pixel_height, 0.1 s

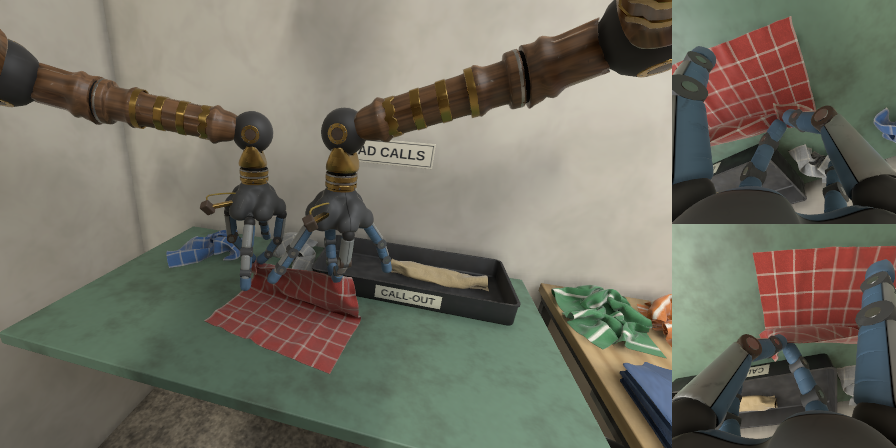R 19 344 608, 0 100 0, -30 0 95, 0, tips 0 -8 179, 128 0 172, 1 11 181, -116 0 177. L -163 365 697, 0 100 0, -100 0 -2, 0, tips 0 11 178, 116 0 177, 0 -8 178, -124 0 174. Base. Camera 485, 2 36 93, 100 -6 0

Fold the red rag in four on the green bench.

R330281130500503500501t500511494i501500500m499480488r500500500 L252262113499502500499t500491495i500500500m500513492r495500497 B500500500
